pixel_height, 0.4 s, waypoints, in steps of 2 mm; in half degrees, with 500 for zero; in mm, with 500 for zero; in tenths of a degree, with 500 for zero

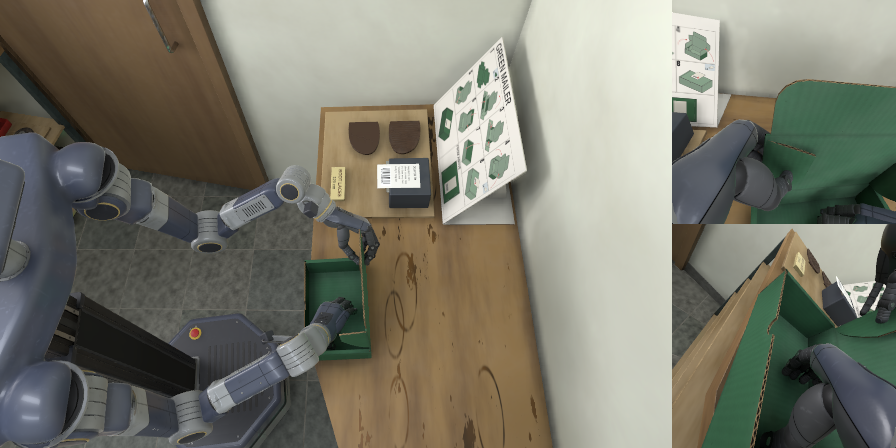R -89 1145 301, 23 97 -3, 24 -2 97, 74, tips 13 0 124, 19 88 125, 4 90 125, -13 91 121, -28 92 108. L -22 1011 422, 13 71 -69, -98 0 -19, 3, tips 14 -43 120, 21 -60 124, 4 -63 124, -12 -66 121, -27 -61 109. Base. Camera 2022, -7 89 46, 100 8 0

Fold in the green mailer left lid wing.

R335329430500499502497t502504500i502501501m500500500r500500500l500500500 L360262505500501500499t502502502i500503499m500503500r500501500l500501500 B500500500
